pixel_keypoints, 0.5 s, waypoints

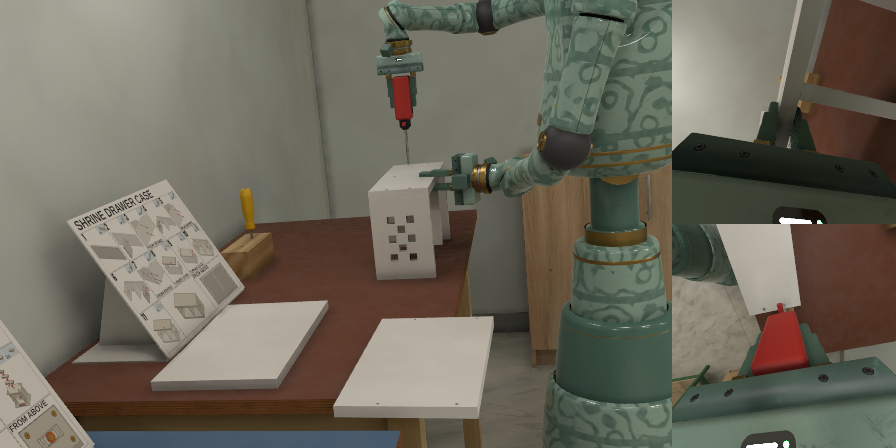R 169 -306 2018, 10 97 20, -97 6 22, 42. L 206 -100 1841, -89 1 45, 11 97 20, 17. Base. Camera 1297, -11 -97 -21

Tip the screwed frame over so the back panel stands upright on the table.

R562257503576326503556329503 L639436501590447500588435502 B500500500
